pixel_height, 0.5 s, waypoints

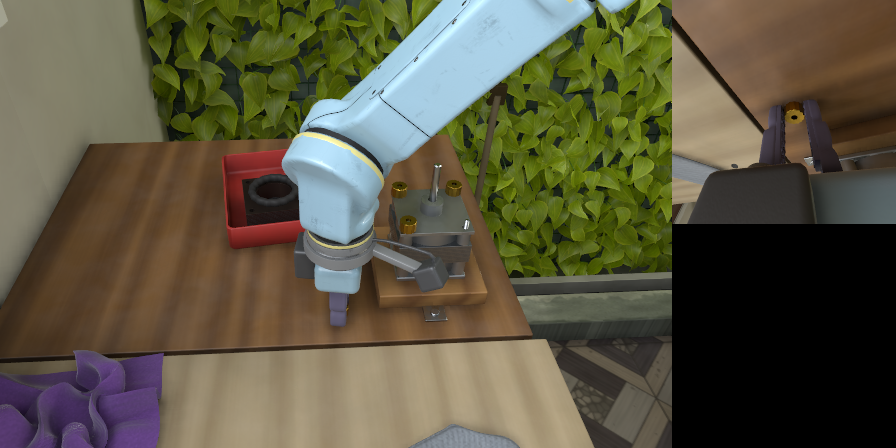R 6 450 403, 0 100 -1, 12 1 99, 18. Camera 463, 0 63 77, 100 -1 0

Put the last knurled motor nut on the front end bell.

R338307020500499500482
